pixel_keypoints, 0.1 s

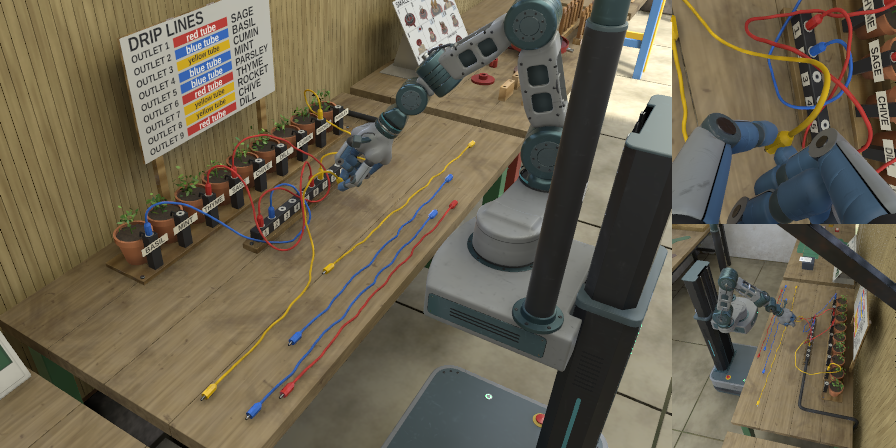R 17 -106 1499, -57 65 50, -7 -65 75, 4, tips 0 -21 158, -17 0 123, 0 2 148, 23 0 94. Base. Camera 916, -1 -82 -58

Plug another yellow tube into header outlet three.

R532395499494440499494434495t500517491i494500490m500488492r501500505 B500500500
